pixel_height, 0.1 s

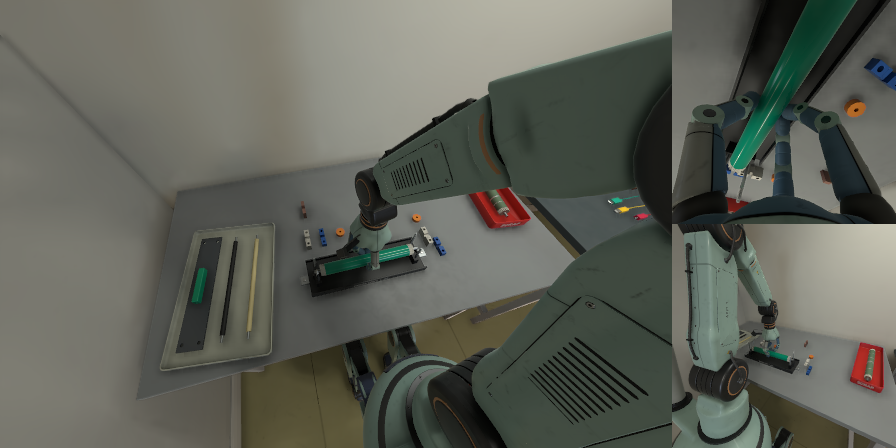R 78 537 271, -1 100 0, -23 0 97, 19, tips 0 -39 149, 7 2 145, -6 2 145. Base. Head -14 56. Camera 591, 0 83 56, 100 0 0

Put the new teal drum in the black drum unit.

R364252046500500500485t500510498i495494496m506494496 B500500500
